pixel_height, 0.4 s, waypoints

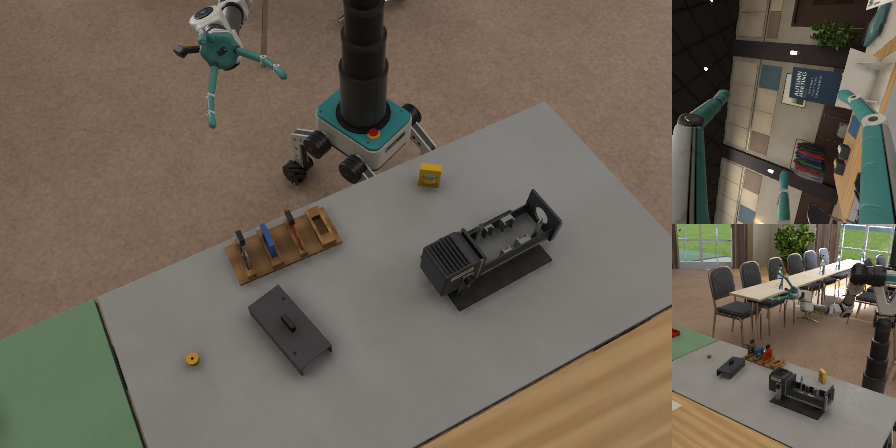R -220 862 851, 30 -32 -90, 44 88 -17, 175, tips 0 -96 200, 83 48 200, -83 48 200. Base. Camera 1291, -2 85 52, 100 3 0

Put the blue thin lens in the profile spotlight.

R192103429528485390500i500500500m500500500
